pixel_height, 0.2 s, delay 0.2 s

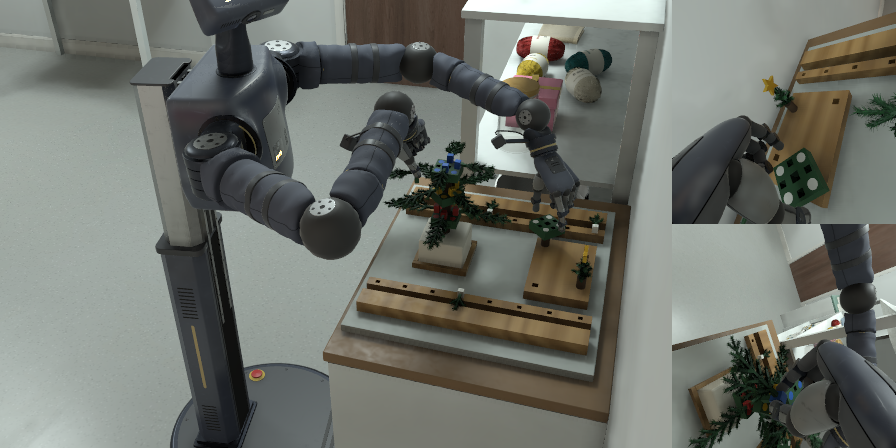R 118 819 1392, 38 92 5, -13 0 99, 1, tips 15 36 124, 16 59 125, 7 45 63, -10 42 56, -22 41 51. L 414 983 1441, 0 100 0, -43 0 91, 50, tips 15 -2 125, 15 -91 125, 6 -44 74, -10 -40 66, -21 -39 59. Base. Camera 1100, -3 56 83, 100 5 0

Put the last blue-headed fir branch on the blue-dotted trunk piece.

R433146302500549500499t501510497i501490497m500500500r500502499l501499501 L548215117t500499500i500500500m500501500r500500500l499500499 B500500500
